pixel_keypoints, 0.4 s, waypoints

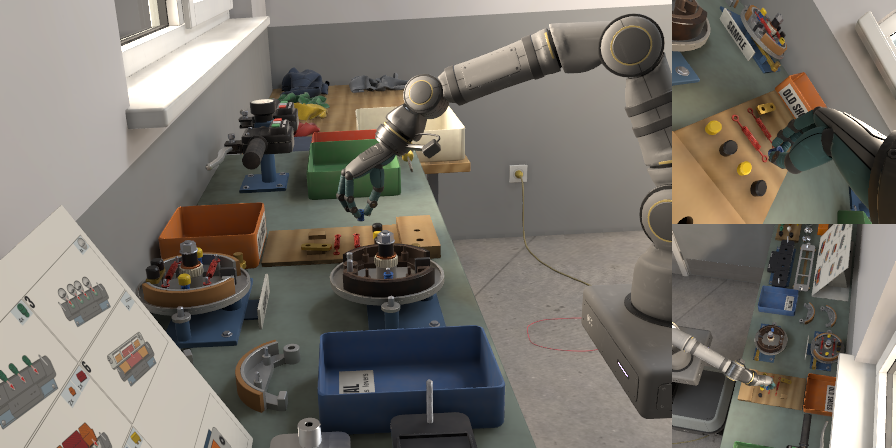R 43 -24 1258, -1 92 39, -99 5 -16, 6, tips 13 30 104, 19 48 105, 6 49 105. Base. Camera 463, -5 -94 -34

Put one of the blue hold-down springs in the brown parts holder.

R523394539527491537516492538t500505499i500498500m500497499 B500500500
